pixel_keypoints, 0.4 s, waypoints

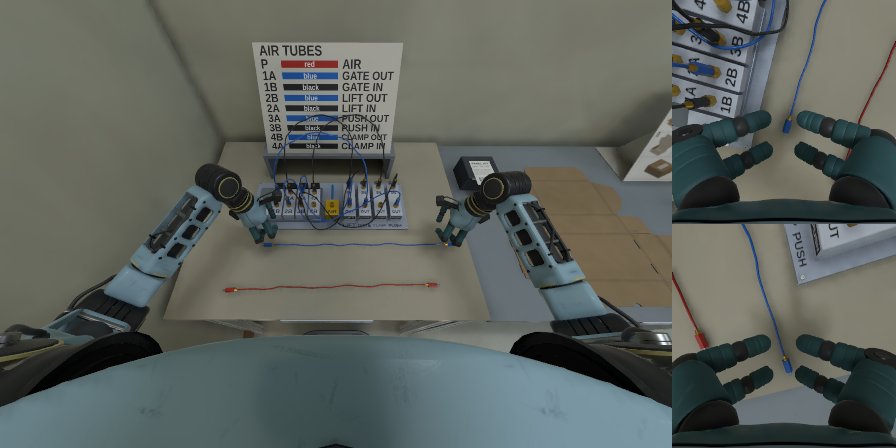R 314 16 675, -20 43 88, 27 -84 47, 21, tips 19 -19 109, 19 18 109, -19 19 109, -19 -19 109. L -190 7 662, 24 42 88, 27 84 -48, 21, tips 19 19 109, 19 -19 109, -19 -19 109, -19 18 109. Base. Head 0 60. Camera 681, 0 -50 -87

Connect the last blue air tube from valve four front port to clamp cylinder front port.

R628493567612533551608511557t500500500i500499500m500499499r500501499 L428495586437531576438516569t500500499i500501499m500501499r500499500 E499500
